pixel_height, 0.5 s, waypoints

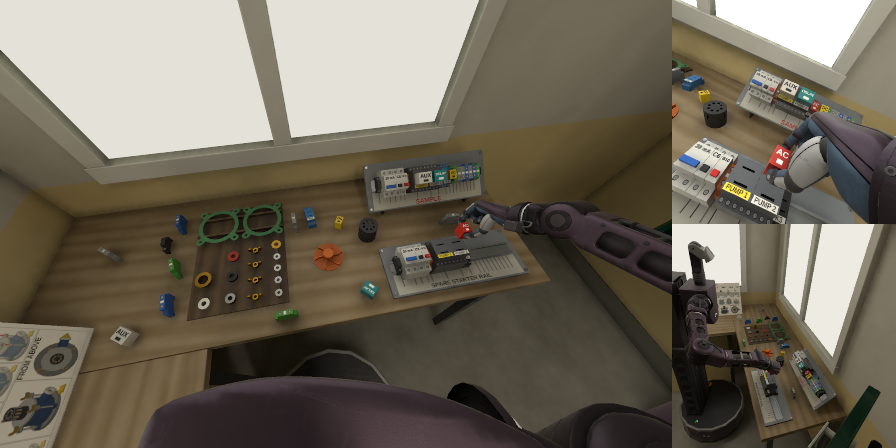R 318 500 326, -34 94 -4, -13 0 99, 14, tips 13 19 104, 13 54 105, 6 38 53, -9 35 47, -18 36 43. Base. Camera 664, 0 83 56, 100 0 0

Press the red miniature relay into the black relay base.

R473239104500494499486t501513497i503488496m500500500r500500500l500500500
